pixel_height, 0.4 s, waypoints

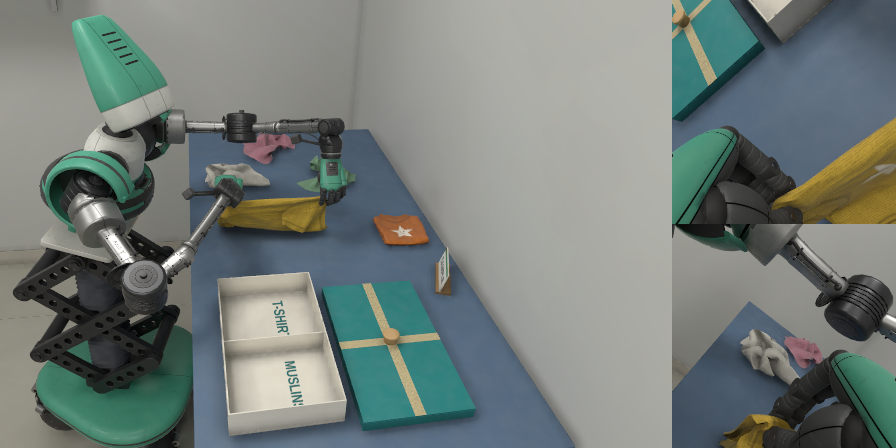R -268 863 1492, -8 90 43, -16 -44 88, 0, tips 18 40 125, 22 55 126, 7 53 127, -13 47 122, -28 49 110. L 21 865 1544, -7 94 32, -18 -33 93, 0, tips 15 -39 124, 22 -53 126, 3 -48 126, -13 -47 121, -27 -49 109. Base. Camera 990, 4 52 85, 100 -7 0

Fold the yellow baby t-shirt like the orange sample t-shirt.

R221191149522500504500t503543475i497476488m497486492r500500500l500500500 L322189147517500504500t506460477i497525487m503513493r500500500l500500500 B500500500
